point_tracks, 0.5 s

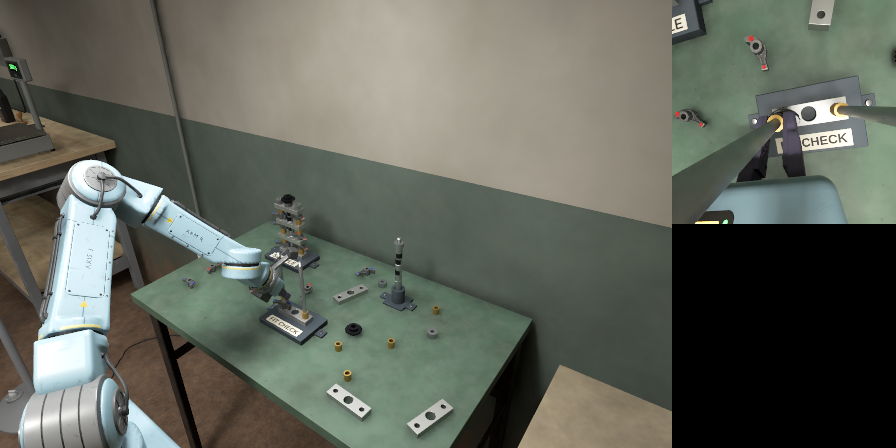R -131 180 1151, 40 49 77, 77 27 -57, 15. Base. Camera 767, -5 -88 -47
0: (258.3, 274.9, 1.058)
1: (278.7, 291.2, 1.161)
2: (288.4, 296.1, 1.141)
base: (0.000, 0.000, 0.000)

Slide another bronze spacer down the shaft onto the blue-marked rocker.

0: (259.0, 278.5, 1.063)
1: (281.3, 295.7, 1.161)
2: (286.8, 298.5, 1.150)
